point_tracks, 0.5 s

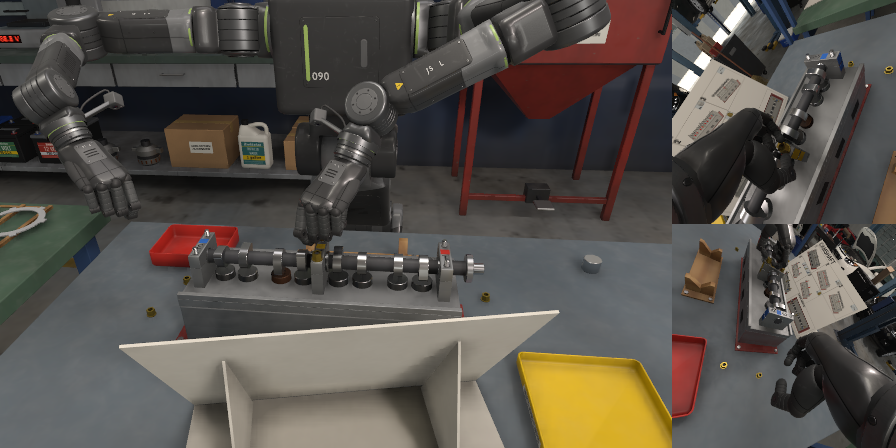R -369 -11 831, 2 86 50, 80 29 -53, 12, tips 18 28 106, 18 66 108, 7 44 74, -10 40 66, -22 39 60. L -20 28 790, 3 86 50, 68 -39 62, 9, tips 17 -30 106, 18 -64 108, 6 -43 74, -10 -40 65, -22 -40 57. Base. Camera 582, -2 -86 -50
0: (101.8, 150.9, 0.771)
1: (115.3, 213.9, 0.839)
2: (125.8, 219.0, 0.823)
3: (0.018, 0.028, 0.106)
4: (0.018, 0.066, 0.108)
5: (0.007, 0.044, 0.074)
6: (-0.010, 0.040, 0.066)
7: (-0.022, 0.039, 0.060)
10: (319.1, 172.5, 0.730)
11: (328.9, 236.2, 0.799)
12: (316.6, 243.5, 0.781)
13: (0.017, -0.030, 0.106)
14: (0.018, -0.064, 0.108)
15: (0.006, -0.043, 0.074)
16: (-0.010, -0.040, 0.065)
17: (-0.022, -0.040, 0.057)
base: (0.000, 0.000, 0.000)

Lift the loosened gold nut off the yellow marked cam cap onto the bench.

0: (101.3, 151.2, 0.771)
1: (114.8, 214.1, 0.840)
2: (125.4, 219.3, 0.823)
6: (-0.010, 0.040, 0.065)
7: (-0.021, 0.039, 0.059)
10: (318.2, 172.3, 0.728)
11: (329.6, 237.8, 0.793)
12: (313.2, 241.8, 0.784)
13: (0.017, -0.029, 0.107)
14: (0.017, -0.064, 0.108)
16: (-0.010, -0.040, 0.066)
17: (-0.022, -0.040, 0.059)
